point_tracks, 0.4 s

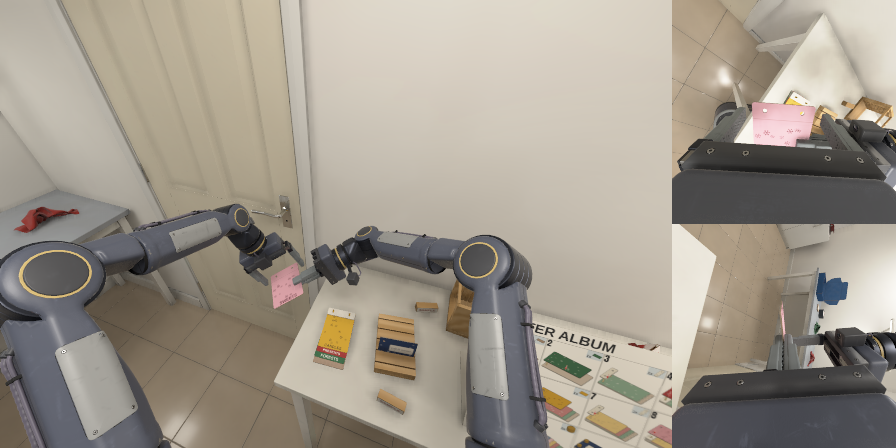R -103 156 714, -87 48 7, -41 -65 -64, 1. L -152 135 746, 41 64 64, 88 -48 -8, 108. Base. Camera 774, 0 -79 -61
0: (335.6, 259.6, 0.705)
1: (299.1, 282.2, 0.721)
2: (295.2, 278.4, 0.707)
10: (256.0, 245.7, 0.668)
11: (301.0, 260.0, 0.741)
12: (262.3, 280.8, 0.751)
base: (0.000, 0.000, 0.000)

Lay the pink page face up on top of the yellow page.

0: (335.6, 259.6, 0.705)
1: (299.0, 282.2, 0.720)
2: (295.3, 278.5, 0.707)
10: (257.1, 247.0, 0.672)
11: (295.9, 264.2, 0.746)
12: (268.8, 278.7, 0.753)
